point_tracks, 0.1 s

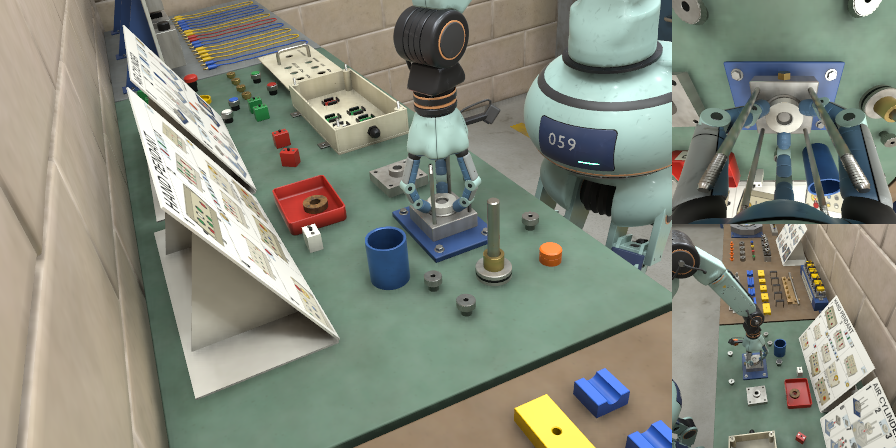R 163 -39 912, 16 82 55, -16 57 -81, 38, tips 0 -27 146, 24 14 146, -24 14 146. Base. Camera 546, -15 -82 -55
0: (435.9, 126.7, 0.846)
1: (441.0, 187.7, 0.935)
2: (440.5, 208.0, 0.888)
3: (0.000, -0.027, 0.146)
4: (0.024, 0.014, 0.146)
5: (-0.024, 0.014, 0.146)
base: (0.000, 0.000, 0.000)

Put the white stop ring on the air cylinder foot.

0: (436.6, 126.3, 0.846)
1: (441.3, 189.7, 0.930)
2: (440.9, 205.2, 0.894)
3: (0.000, -0.026, 0.146)
4: (0.023, 0.013, 0.146)
5: (-0.023, 0.013, 0.146)
